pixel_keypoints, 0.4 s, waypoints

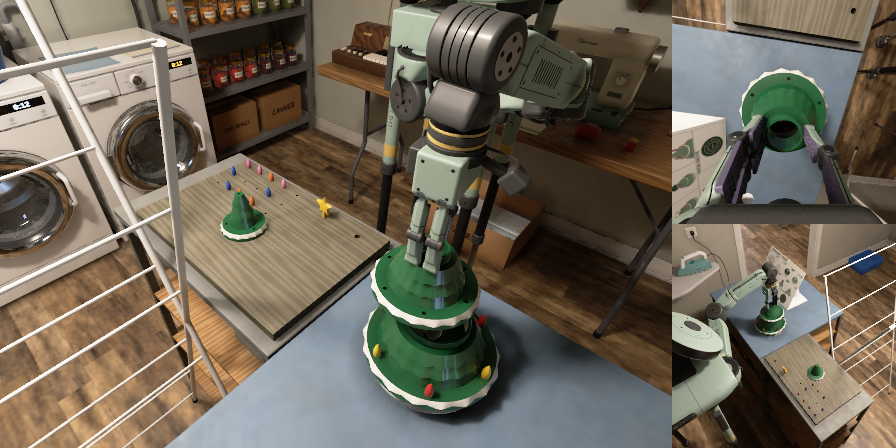R 130 25 528, 0 78 63, 58 -51 63, 49. Base. Camera 591, 1 -77 -63

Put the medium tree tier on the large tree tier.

R630451498605579512618547487 B500500500
